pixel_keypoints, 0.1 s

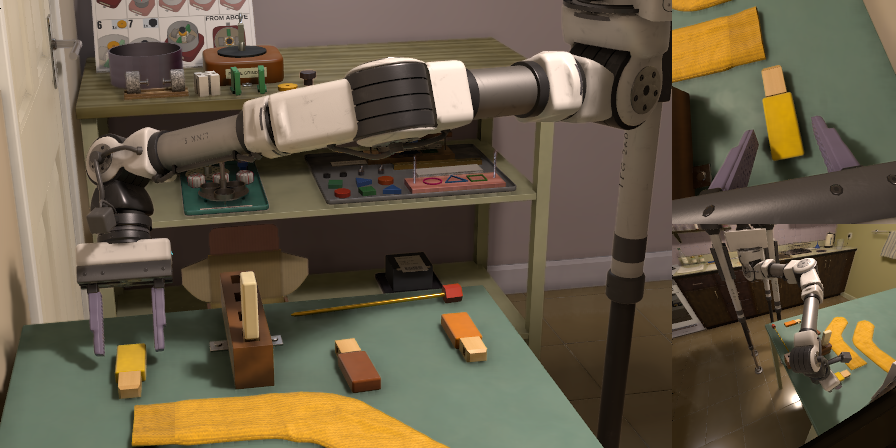R -246 142 1257, 10 97 -24, -99 7 -13, 59. Base. Camera 1445, -2 -93 -36

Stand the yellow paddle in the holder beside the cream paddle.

R290541500321684499268690501 B500500500
